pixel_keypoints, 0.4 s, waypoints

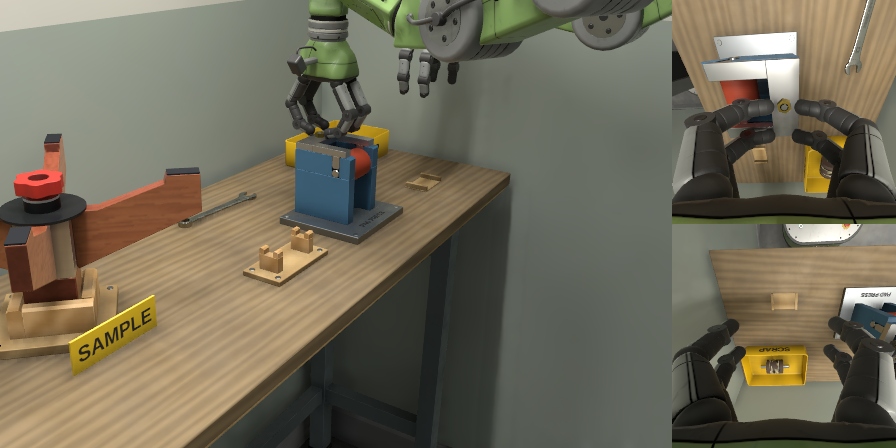R 159 -244 1241, -3 92 39, -51 32 -80, 99, tips 19 -58 146, 18 58 147, -18 57 147, -18 -57 147. L -15 -139 1140, -2 92 39, -82 -24 53, 19, tips 19 18 131, 18 -18 130, -18 -17 130, -18 17 131. Base. Camera 447, 3 -92 -39

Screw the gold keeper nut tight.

R597178500605278498577295502t500499500i500500500m500500500r500500500 L481251501469367488490364515t500500500i500500500m500500500r500500500 B500500500
